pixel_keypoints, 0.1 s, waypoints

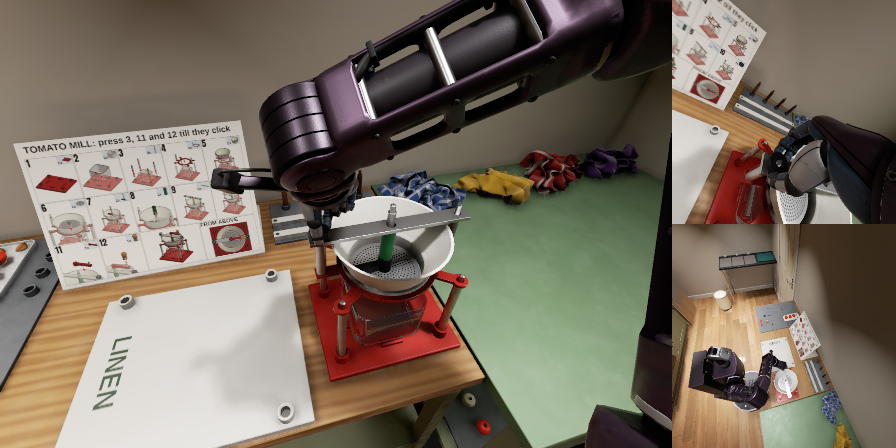R -21 7 413, 0 75 66, 11 -65 75, 21, tips 12 21 105, 20 55 106, 5 53 105, -8 34 49, -18 34 44. Base. Head -14 41. Camera 529, 0 -75 -66

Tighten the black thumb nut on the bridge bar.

R480385500480526490486488511t500493500i499508500m500508500r500500501l500500501 B500499500 E503499
